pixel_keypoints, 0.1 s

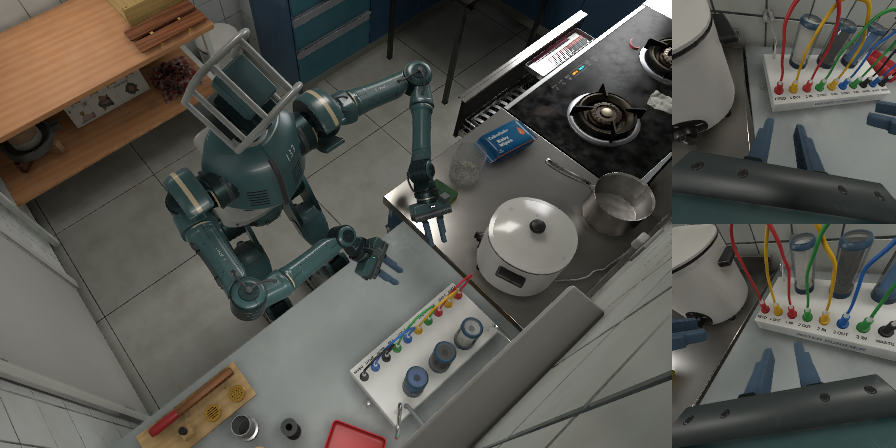R 170 146 1373, 74 54 40, -36 83 -43, 29. L 297 48 1421, 26 94 20, -95 29 -12, 29. Base. Camera 1424, -5 -49 -87

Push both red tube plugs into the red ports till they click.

done
